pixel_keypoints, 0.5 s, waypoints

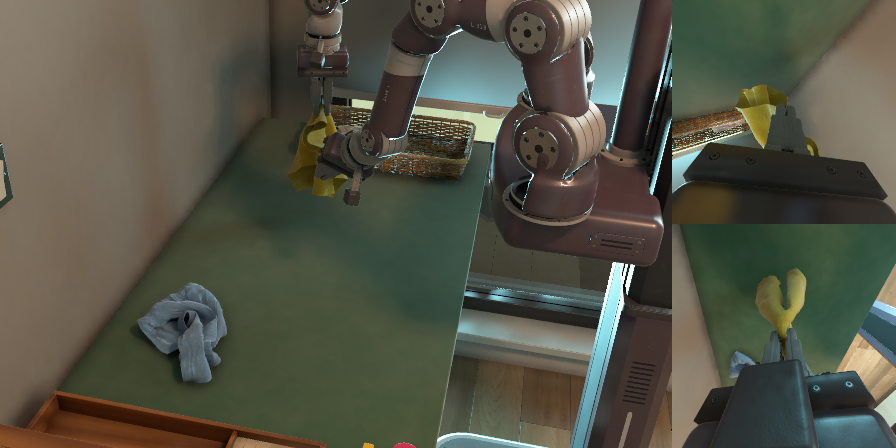R -29 -229 1651, -3 85 53, 100 -2 8, 10. L -23 -102 1611, -47 20 86, -84 -40 -36, 2. Base. Camera 1744, 2 -85 -53

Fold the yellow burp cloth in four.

R486239500478326500491326500 L521386498482413493489419492 B500500500
